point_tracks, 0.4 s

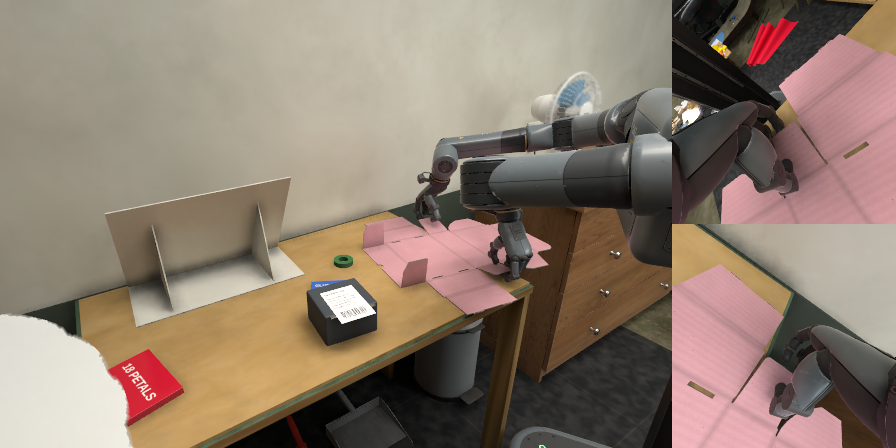R 307 -8 1374, 15 98 15, -33 -9 94, 20, tips 17 21 108, 26 71 109, 6 44 75, -13 40 67. L 431 122 1087, -7 76 65, -35 -63 70, 21, tips 17 -20 107, 26 -71 109, 6 -44 75, -13 -40 67. Base. Camera 592, -3 -91 -41
0: (423.8, 184.4, 1.356)
1: (431.3, 221.0, 1.355)
2: (424.6, 219.9, 1.393)
3: (0.017, 0.021, 0.108)
4: (0.026, 0.071, 0.109)
5: (0.006, 0.044, 0.075)
6: (-0.013, 0.040, 0.067)
10: (516.2, 235.6, 1.009)
11: (495.2, 264.2, 1.101)
12: (504.9, 275.2, 1.073)
13: (0.017, -0.020, 0.107)
14: (0.026, -0.071, 0.109)
15: (0.006, -0.044, 0.075)
16: (-0.013, -0.040, 0.067)
base: (0.000, 0.000, 0.000)

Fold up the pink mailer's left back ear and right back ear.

0: (427.5, 183.3, 1.334)
1: (437.1, 220.1, 1.323)
2: (430.2, 220.1, 1.361)
3: (0.017, 0.020, 0.108)
6: (-0.013, 0.041, 0.066)
10: (515.0, 222.8, 1.005)
11: (490.4, 246.9, 1.106)
12: (499.2, 259.0, 1.082)
14: (0.026, -0.072, 0.109)
